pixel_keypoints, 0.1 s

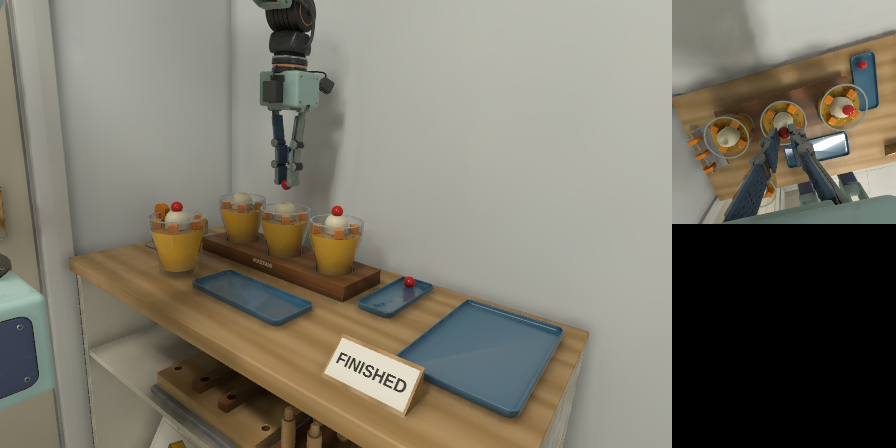R -93 -94 809, -5 97 25, 79 19 -58, 18. Base. Camera 298, 6 -97 -25

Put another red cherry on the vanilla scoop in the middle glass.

R452332502444428500456431504
